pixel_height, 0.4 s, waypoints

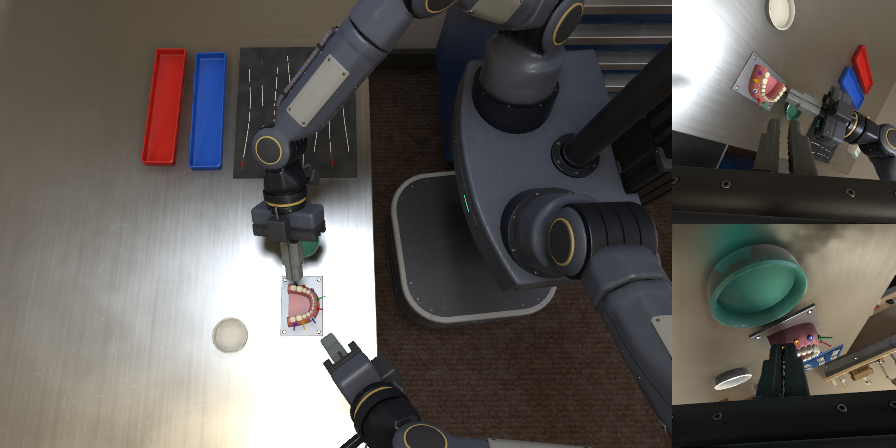R -72 823 165, 7 65 -76, 93 -31 -19, 2. L -5 701 35, -40 71 57, -41 -70 58, 8. Camera 860, 0 96 29, 100 0 0

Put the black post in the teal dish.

R293271038493434578498 L332346159500500500501
